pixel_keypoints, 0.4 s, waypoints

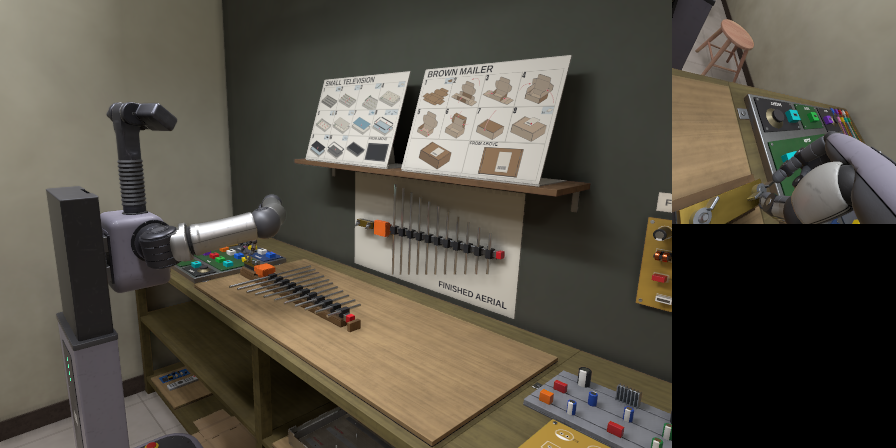R -317 99 1674, 1 97 22, -94 -7 33, 6, tips 12 26 104, 13 52 105, 6 36 62, -8 34 55. Base. Camera 572, 0 -98 -22

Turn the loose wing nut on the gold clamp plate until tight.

R410498503416547502407545503t500500500i499500500m500500500r500500500
